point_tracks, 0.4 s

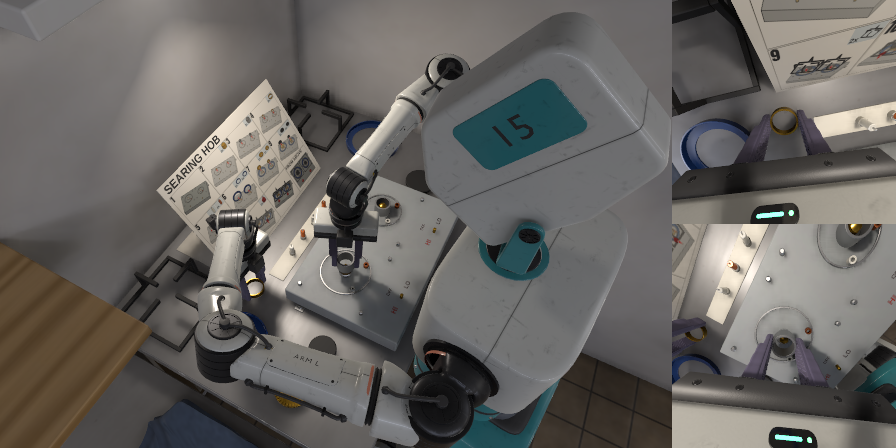R 22 83 1079, 1 58 82, 100 7 -6, 39. L -201 152 1148, 1 58 81, 54 -69 49, 47. Base. Camera 1032, -1 -58 -81
0: (345.2, 229.5, 0.981)
1: (332.0, 258.3, 1.081)
2: (357.7, 260.4, 1.077)
10: (244.4, 259.9, 1.051)
11: (260.9, 275.2, 1.165)
12: (243.7, 296.0, 1.132)
base: (0.000, 0.000, 0.000)

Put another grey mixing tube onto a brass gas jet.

0: (345.2, 236.4, 1.002)
1: (334.2, 264.3, 1.101)
2: (355.3, 266.0, 1.098)
10: (244.5, 260.4, 1.052)
11: (259.8, 277.4, 1.163)
12: (245.0, 295.2, 1.135)
